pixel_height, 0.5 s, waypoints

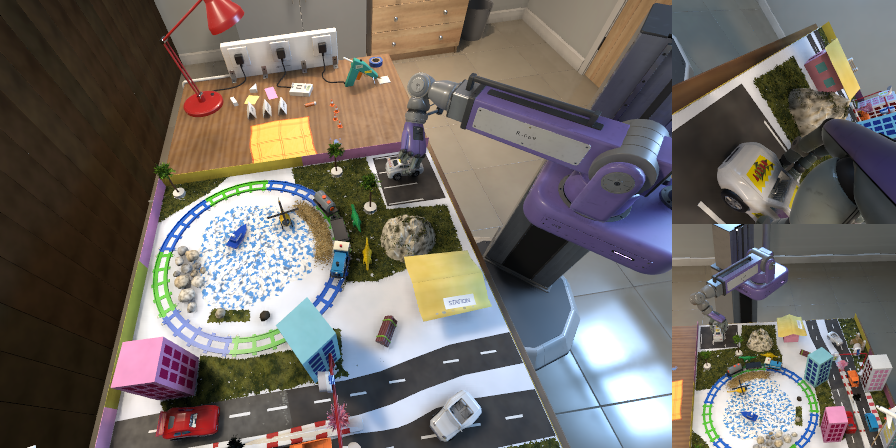R 172 746 740, -33 94 1, 14 6 -99, 42, tips 15 16 122, 24 74 123, 6 72 123, -8 28 63, -17 31 57. Camera 804, -5 82 58, 100 6 0

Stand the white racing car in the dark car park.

R405167045500500500485t501521495i499491499m500488496r500500499l501499501
